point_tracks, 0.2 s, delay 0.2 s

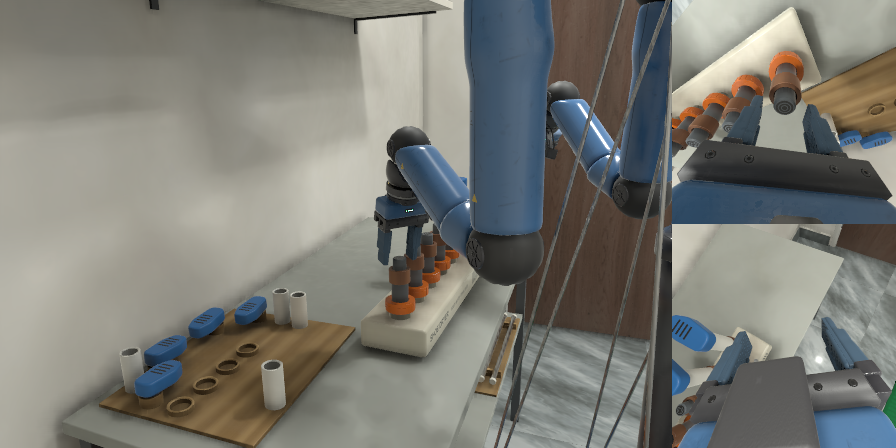R 486 -173 1402, -10 50 86, 98 -10 17, 94. L 123 61 1069, -4 90 44, -92 14 -37, 53. Base. Camera 542, -5 -96 -27
0: (540.4, 127.0, 1.299)
1: (500.4, 158.7, 1.393)
2: (540.5, 155.4, 1.412)
10: (402.3, 198.2, 1.016)
11: (380.3, 256.4, 1.055)
12: (412.5, 250.4, 1.082)
base: (0.000, 0.000, 0.000)

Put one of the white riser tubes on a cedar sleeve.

0: (540.3, 127.1, 1.300)
1: (500.3, 158.8, 1.393)
2: (540.3, 155.6, 1.413)
10: (376.5, 186.1, 1.053)
11: (356.1, 243.0, 1.091)
12: (387.1, 237.1, 1.121)
